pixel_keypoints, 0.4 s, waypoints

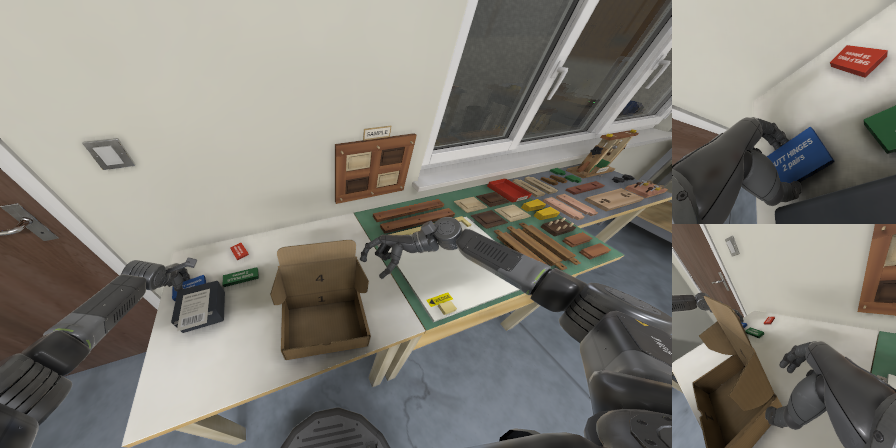R 111 123 662, -59 80 11, -61 -53 59, 61, tips 15 9 124, 24 85 125, 6 85 125, -10 40 66, -21 39 60. L -529 221 784, 3 77 63, 46 55 -69, 53, tips 15 -11 124, 24 -79 125, 6 -79 125, -10 -40 59, -21 -40 53. Base. Camera 708, 0 -74 -67

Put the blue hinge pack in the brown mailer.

R561512500545572504528549496t500500500m500500500r500500500l500500500 L322539447341586458341567447t501485498i500508499m500507498r500499498l500499499 B500500500
